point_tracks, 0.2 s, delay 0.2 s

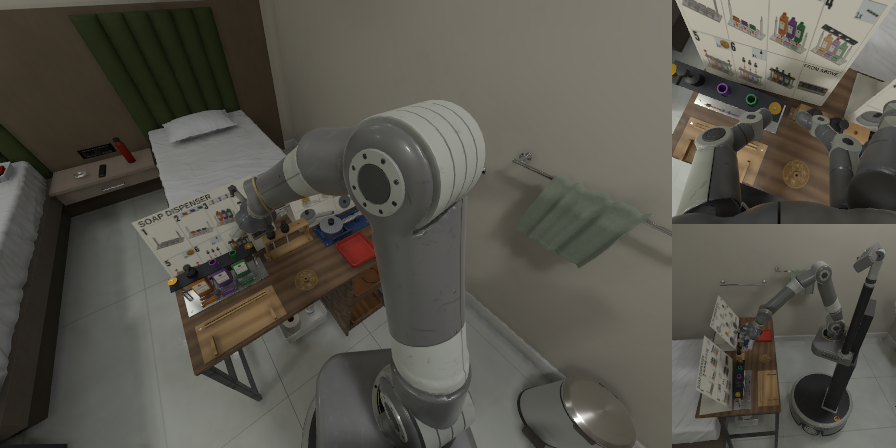R -284 12 776, -44 30 85, 61 -59 52, 31, tips 0 -28 176, 30 125 157, 0 26 178, -30 125 157. Base. Camera 823, 0 -68 -74
0: (254.6, 214.7, 0.675)
1: (242.9, 231.3, 0.763)
2: (255.4, 222.0, 0.790)
3: (0.000, -0.028, 0.176)
4: (0.030, 0.125, 0.157)
5: (0.000, 0.026, 0.178)
6: (-0.030, 0.125, 0.157)
base: (0.000, 0.000, 0.000)

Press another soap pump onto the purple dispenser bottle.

0: (286.7, 202.4, 0.728)
1: (271.2, 220.5, 0.811)
2: (281.2, 211.7, 0.840)
